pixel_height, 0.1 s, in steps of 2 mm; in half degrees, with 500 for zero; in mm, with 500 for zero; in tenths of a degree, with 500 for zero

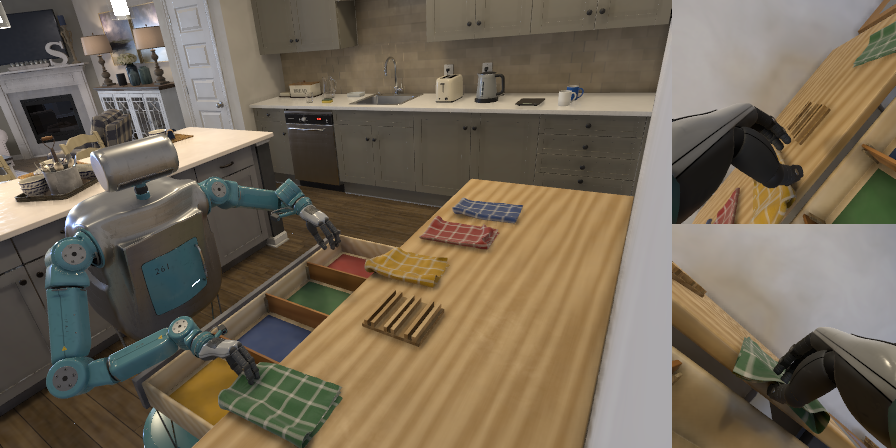R -285 745 766, 58 70 -41, 57 -72 -41, 12, tips 15 29 124, 21 58 125, 4 54 126. L -91 623 1170, 32 92 -22, -62 38 68, 36, tips 15 -22 124, 21 -72 125, 4 -72 125. Base. Camera 1616, -5 43 90, 99 11 0

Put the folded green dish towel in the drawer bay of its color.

R250375437500500500491t500504500i500495500m500494500 L328244496500500500501t500500500i500500500m500500500 B500500500
